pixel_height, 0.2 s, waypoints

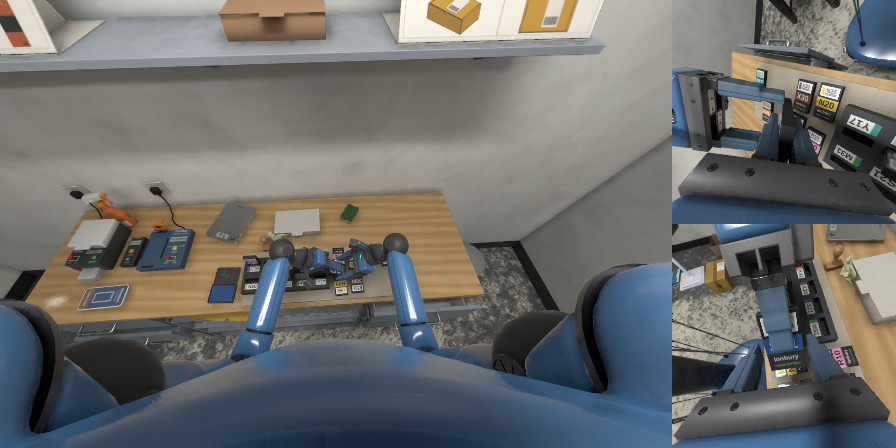R 21 756 298, -71 71 -4, -6 0 100, 62. L -2 758 296, 71 71 4, -71 71 -4, 18. Base. Camera 947, 0 84 54, 100 0 0

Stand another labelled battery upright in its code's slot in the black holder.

R349263201500500500497 L332267199500500501496 B500500500
